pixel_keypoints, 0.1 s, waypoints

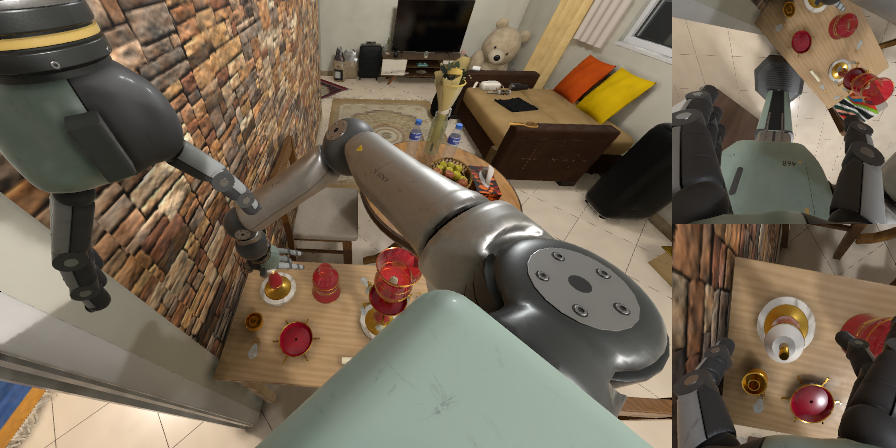R -217 138 811, -6 39 92, 98 -14 13, 110, tips 0 -64 145, 23 102 129, 0 63 147, -23 102 129. L -156 11 244, 0 67 74, 78 -46 42, 126, tips 0 76 145, 23 -74 147, 0 -74 147, -23 -74 147. Base. Camera 859, 0 -67 -74

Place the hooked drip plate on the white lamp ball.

R426548499411567500455557501t500494499i500500500m500508500r500500500 L255333500412468500256576501 B500500500
